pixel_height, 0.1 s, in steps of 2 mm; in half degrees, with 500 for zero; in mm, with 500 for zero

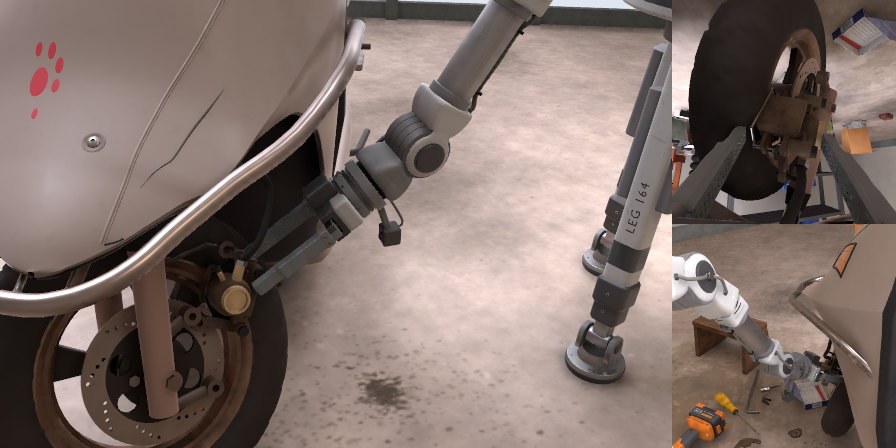R -86 504 764, -78 57 -24, 22 -11 -97, 80. Camera 830, 1 50 87, 100 -2 0

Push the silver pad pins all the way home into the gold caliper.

R256270162500500500500
